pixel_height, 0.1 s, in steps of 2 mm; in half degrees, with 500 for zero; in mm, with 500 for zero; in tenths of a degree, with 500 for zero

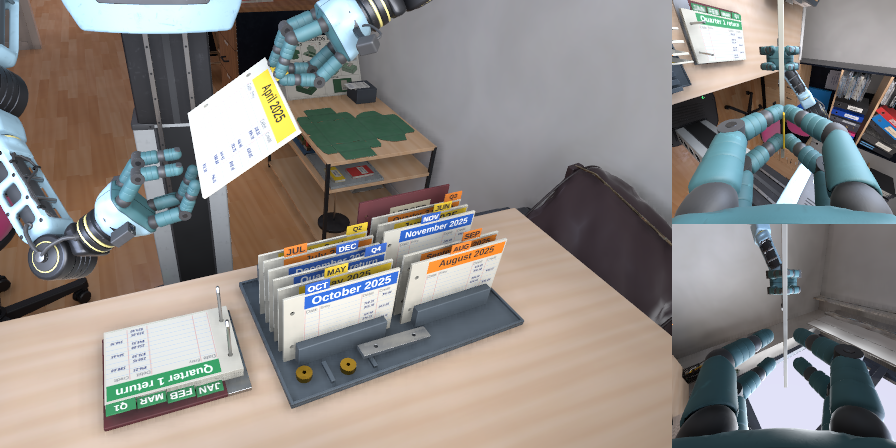R -191 353 587, 79 -58 20, -53 -81 -26, 20, tips 18 -18 131, 19 18 131, -19 18 131, -19 -17 131. L -63 236 688, -81 55 -21, -50 -83 -23, 0, tips 19 5 130, 19 -6 130, -19 -6 130, -19 6 130. Base. Camera 1438, 4 59 81, 100 -6 0

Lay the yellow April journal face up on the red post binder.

R193160550500499500492t500504500i500495500m500496500r500505500 L281067601500500500500t500477485i500535472m500535472r500466474 B500500500
